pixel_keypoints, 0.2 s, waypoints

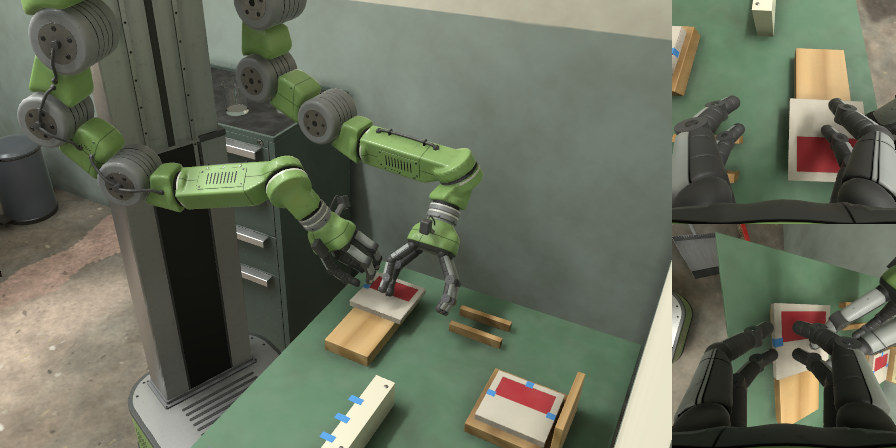R 55 96 1288, 58 68 44, 72 -19 -66, 20, tips 19 -19 147, 18 18 146, -18 17 147, -18 -16 147. L 147 136 1218, -34 94 -9, -86 -27 44, 99, tips 18 58 147, 18 -57 147, -18 -57 147, -18 56 148. Base. Camera 1633, -2 -85 -53

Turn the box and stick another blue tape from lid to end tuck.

R476516476504581479523576476t500498500i500502500m500502500r500497500 L588509488537584505604619496t500511500i500489500m500488500r500513499 B500500500
